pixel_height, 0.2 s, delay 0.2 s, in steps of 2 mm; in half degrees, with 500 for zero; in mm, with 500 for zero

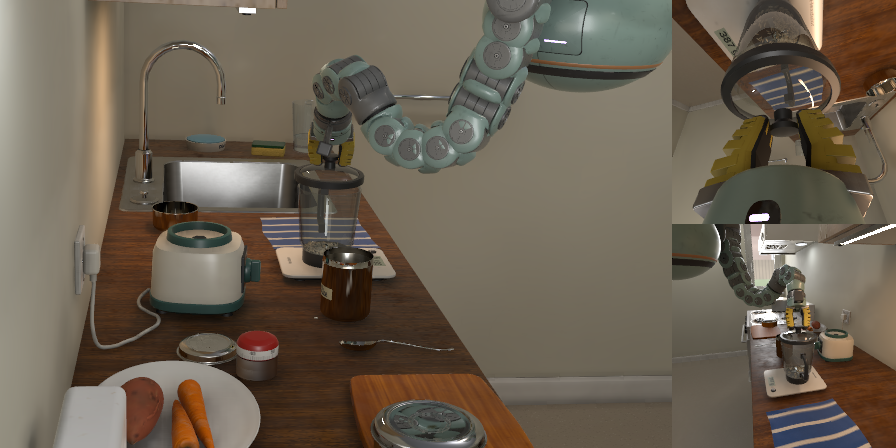R 14 423 1861, 0 84 55, -100 1 -1, 27. Camera 1563, 2 29 96, 100 -6 0

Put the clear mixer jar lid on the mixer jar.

R329163562494500498478
